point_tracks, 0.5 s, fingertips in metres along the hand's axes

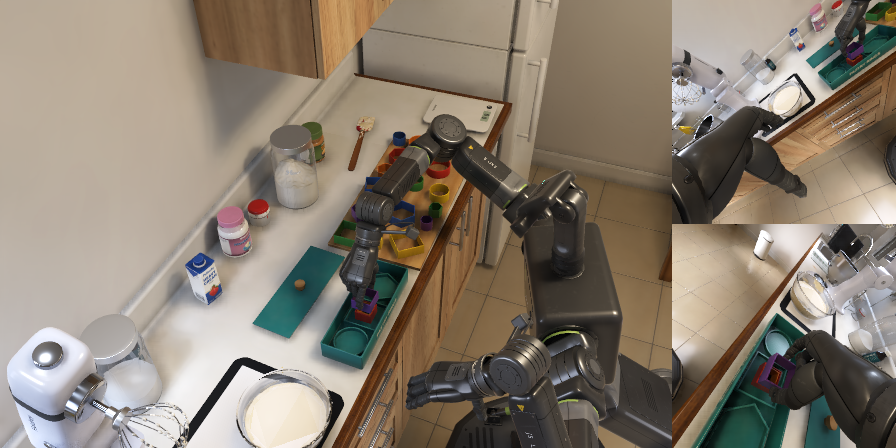R 71 175 1629, 6 72 69, -43 64 -64, 29, tips 15 17 124, 15 76 125, 6 45 62, -10 42 56, -22 42 51. L 198 313 1178, 6 72 69, 90 26 -35, 96, tips 15 12 123, 21 -106 124, 4 -106 125, -13 -107 122, -28 -104 102. Base. Camera 1331, -6 -72 -69
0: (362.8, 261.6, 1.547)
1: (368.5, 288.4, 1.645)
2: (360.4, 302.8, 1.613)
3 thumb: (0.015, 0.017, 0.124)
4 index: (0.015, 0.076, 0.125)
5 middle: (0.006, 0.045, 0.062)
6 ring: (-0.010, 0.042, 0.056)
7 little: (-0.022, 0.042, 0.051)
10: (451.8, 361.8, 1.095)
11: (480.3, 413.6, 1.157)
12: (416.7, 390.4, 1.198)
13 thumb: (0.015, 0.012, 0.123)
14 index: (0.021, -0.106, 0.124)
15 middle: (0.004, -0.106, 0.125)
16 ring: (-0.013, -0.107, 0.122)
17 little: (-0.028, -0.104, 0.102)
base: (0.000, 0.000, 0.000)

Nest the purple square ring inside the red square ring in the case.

0: (363.3, 264.5, 1.550)
1: (367.7, 293.4, 1.643)
2: (362.2, 303.2, 1.622)
3 thumb: (0.016, 0.031, 0.122)
4 index: (0.016, 0.062, 0.123)
6 ring: (-0.011, 0.042, 0.056)
7 little: (-0.021, 0.041, 0.051)
10: (451.7, 361.9, 1.095)
11: (480.2, 413.6, 1.157)
12: (416.6, 390.4, 1.198)
